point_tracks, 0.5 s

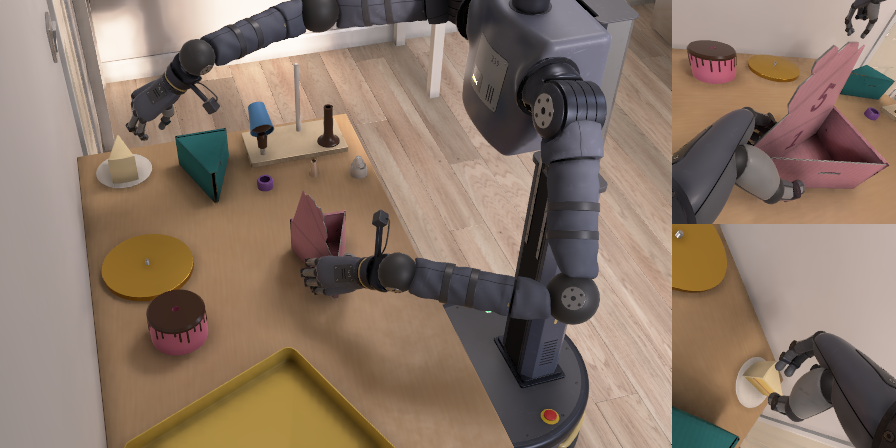R -402 -208 1960, -20 40 90, -84 41 -37, 29, tips 15 24 125, 24 69 125, 6 69 125, -10 40 66, -21 39 60. L -12 80 1818, -11 -2 99, 99 -9 10, 59, tips 15 -10 125, 21 -84 125, 4 -83 126, -13 -84 122, -28 -86 109. Base. Camera 2167, 0 -75 -66
0: (152.5, 99.4, 1.853)
1: (161.8, 123.9, 1.969)
2: (141.3, 132.1, 1.951)
3: (0.015, 0.024, 0.125)
4: (0.024, 0.069, 0.125)
5: (0.006, 0.069, 0.125)
6: (-0.010, 0.040, 0.066)
7: (-0.021, 0.039, 0.060)
10: (335.2, 266.5, 1.698)
11: (348.1, 260.5, 1.822)
12: (309.8, 264.3, 1.814)
13: (0.015, -0.010, 0.125)
14: (0.021, -0.084, 0.125)
15: (0.004, -0.083, 0.126)
16: (-0.013, -0.084, 0.122)
17: (-0.028, -0.086, 0.109)
base: (0.000, 0.000, 0.000)

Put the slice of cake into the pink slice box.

0: (153.6, 95.5, 1.863)
1: (163.3, 120.2, 1.980)
2: (142.8, 128.1, 1.962)
3: (0.015, 0.025, 0.125)
10: (331.5, 263.6, 1.704)
11: (345.7, 258.0, 1.827)
12: (307.2, 261.3, 1.820)
14: (0.022, -0.084, 0.125)
15: (0.004, -0.084, 0.125)
base: (0.000, 0.000, 0.032)
